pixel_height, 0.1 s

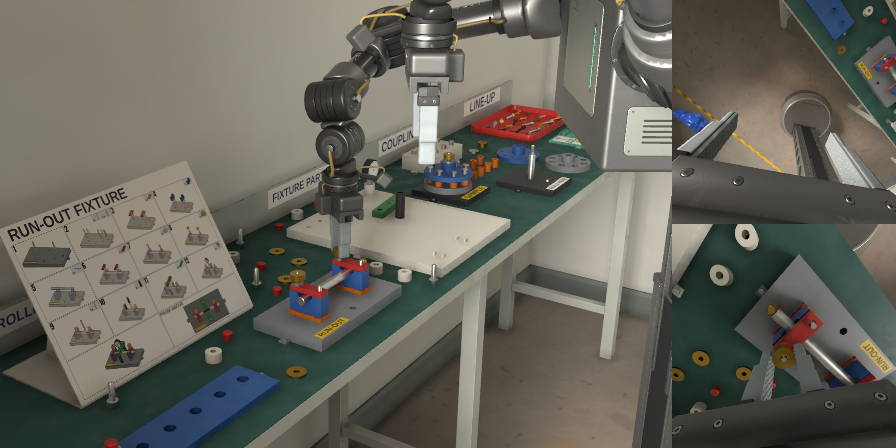R 7 700 1655, 0 100 0, 39 0 -92, 26. L 110 339 1150, 0 100 0, 2 0 100, 110. Base. Camera 781, 0 37 93, 100 0 0

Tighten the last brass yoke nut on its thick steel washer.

R339247080500498500495 L423139442 B500500500
